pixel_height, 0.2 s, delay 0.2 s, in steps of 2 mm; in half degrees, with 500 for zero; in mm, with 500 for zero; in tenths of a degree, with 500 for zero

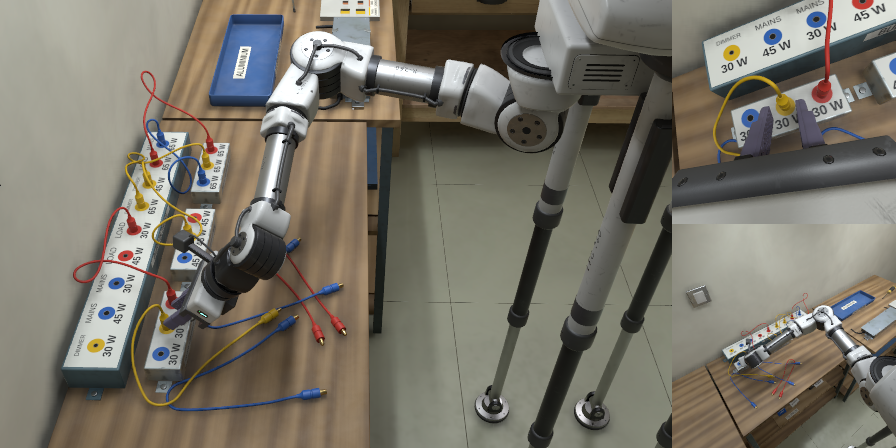R -268 908 750, -67 73 10, 15 0 99, 28. Base. Camera 1804, -1 69 73, 100 1 0

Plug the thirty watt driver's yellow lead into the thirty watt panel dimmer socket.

R195292472528485469500 B500500500
